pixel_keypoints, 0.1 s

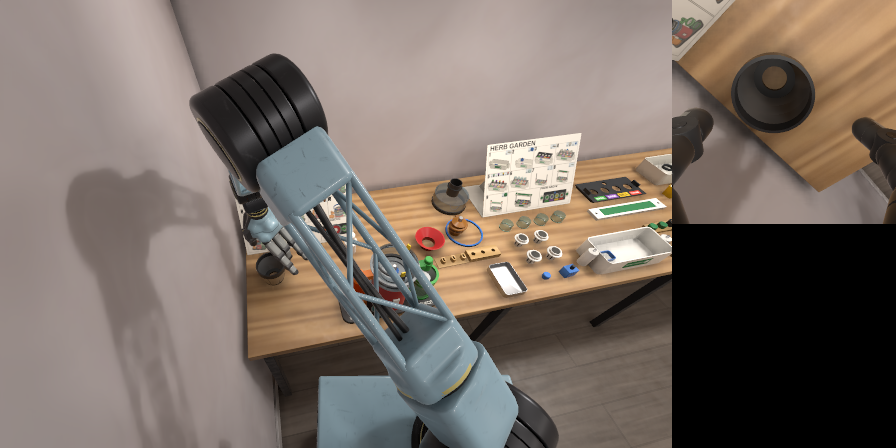R -214 83 996, 3 66 75, 85 38 -36, 117, tips 0 -72 176, 30 125 157, 0 69 178, -30 123 159. Base. Camera 984, 0 -65 -76

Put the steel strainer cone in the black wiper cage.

R425507517414528517449556516t500500500i500499501m500500500r500502498 B500500500
